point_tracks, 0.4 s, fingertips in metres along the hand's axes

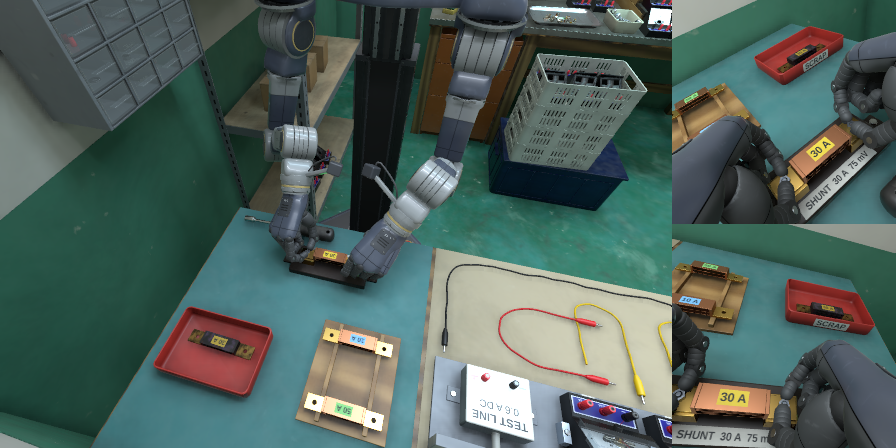R -60 66 724, 32 75 58, -55 65 -53, 0, tips 18 36 106, 18 56 108, 7 43 68, -9 40 60, -21 40 55. L 33 85 707, -30 44 85, 55 -65 53, 0, tips 18 -35 106, 19 -55 108, 7 -43 69, -10 -40 61, -21 -40 55. Base. Camera 633, 0 -64 -77
0: (284.7, 210.9, 0.655)
1: (309.9, 250.4, 0.730)
2: (304.4, 256.8, 0.719)
3 thumb: (0.018, 0.036, 0.106)
4 index: (0.018, 0.056, 0.108)
5 middle: (0.007, 0.043, 0.068)
6 ring: (-0.009, 0.040, 0.060)
7 little: (-0.021, 0.040, 0.055)
10: (373.3, 241.0, 0.605)
11: (353.2, 259.9, 0.712)
12: (348.3, 266.6, 0.702)
13 thumb: (0.018, -0.035, 0.106)
14 index: (0.019, -0.055, 0.108)
15 middle: (0.007, -0.043, 0.069)
16 ring: (-0.010, -0.040, 0.061)
17 little: (-0.021, -0.040, 0.055)
base: (0.000, 0.000, 0.000)

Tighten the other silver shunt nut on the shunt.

0: (289.0, 207.6, 0.661)
1: (310.6, 251.2, 0.729)
2: (303.3, 256.2, 0.721)
3 thumb: (0.019, 0.042, 0.103)
4 index: (0.020, 0.049, 0.104)
5 middle: (0.007, 0.043, 0.064)
6 ring: (-0.010, 0.041, 0.058)
7 little: (-0.021, 0.041, 0.052)
10: (369.6, 244.4, 0.600)
11: (354.5, 260.3, 0.711)
12: (347.5, 265.5, 0.703)
13 thumb: (0.018, -0.042, 0.103)
14 index: (0.020, -0.048, 0.104)
15 middle: (0.007, -0.044, 0.064)
16 ring: (-0.010, -0.041, 0.058)
17 little: (-0.021, -0.040, 0.052)
